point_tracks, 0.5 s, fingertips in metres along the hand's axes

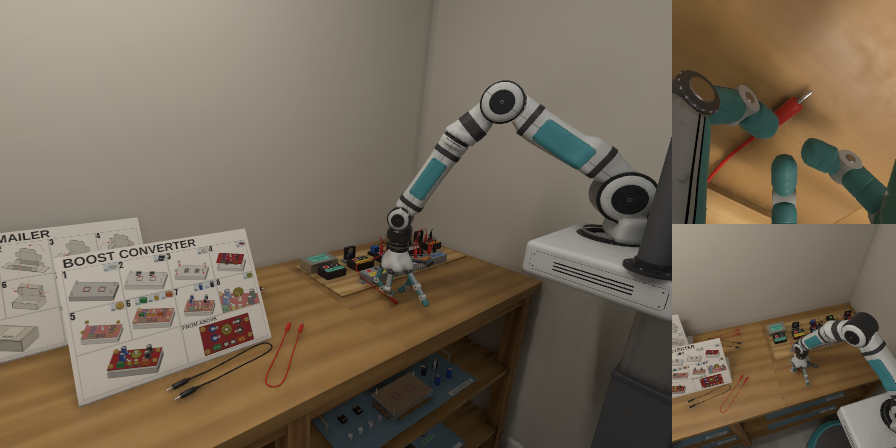R 189 222 1177, -2 96 28, -92 9 -38, 24, tips 0 -20 133, 112 -36 129, 12 16 133, -12 16 133, -112 -37 130. Base. Camera 570, 4 -96 -28
0: (396.6, 257.3, 1.143)
1: (399.7, 291.0, 1.186)
2: (388.0, 293.2, 1.169)
3 thumb: (0.000, -0.020, 0.133)
4 index: (0.112, -0.036, 0.129)
5 middle: (0.012, 0.016, 0.133)
6 ring: (-0.012, 0.016, 0.133)
7 little: (-0.112, -0.037, 0.130)
base: (0.000, 0.000, 0.000)

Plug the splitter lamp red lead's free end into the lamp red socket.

0: (396.0, 264.7, 1.150)
1: (399.1, 297.9, 1.192)
2: (387.4, 300.2, 1.176)
4 index: (0.113, -0.037, 0.129)
5 middle: (0.011, 0.016, 0.133)
7 little: (-0.113, -0.037, 0.129)
